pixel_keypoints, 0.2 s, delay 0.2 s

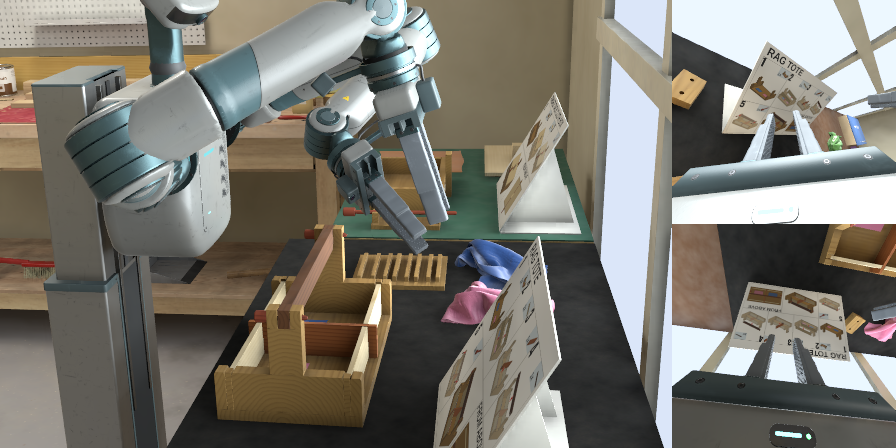R 127 -21 1185, 33 91 26, 15 -32 94, 34. L 124 20 1444, 54 67 -51, -14 -53 -84, 34. Base. Camera 1559, -3 -95 -31

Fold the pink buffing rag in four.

R567341500596483500598464500 L534442500577503500579530500 B515505500
